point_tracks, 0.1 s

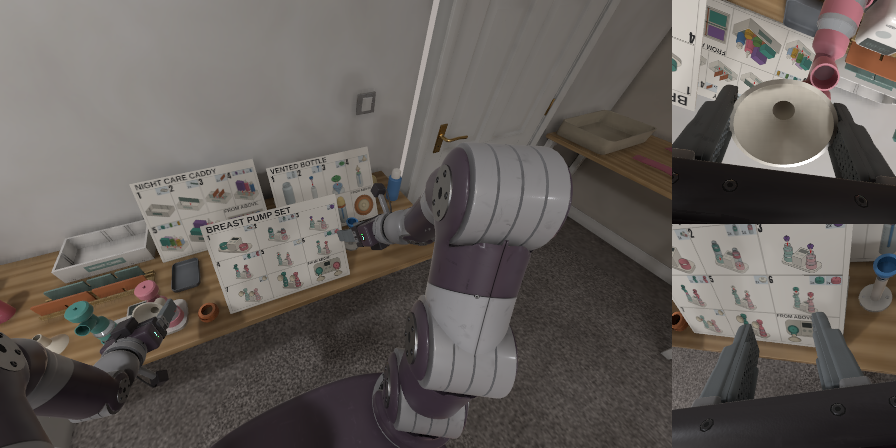R 38 20 694, -55 7 83, 77 -35 54, 46. L -442 216 641, -25 -29 92, -91 38 -12, 74. Base. Camera 817, 0 -70 -71
0: (381.1, 227.9, 0.594)
1: (339.7, 235.3, 0.676)
2: (358.5, 226.1, 0.712)
10: (128.8, 348.4, 0.530)
11: (132.7, 320.7, 0.635)
12: (171.6, 304.0, 0.647)
base: (0.000, 0.000, 0.000)

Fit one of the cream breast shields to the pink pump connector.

0: (388.3, 223.1, 0.594)
1: (347.8, 231.1, 0.681)
2: (365.7, 219.3, 0.712)
10: (116.7, 348.3, 0.523)
11: (118.0, 323.1, 0.622)
12: (157.0, 308.5, 0.644)
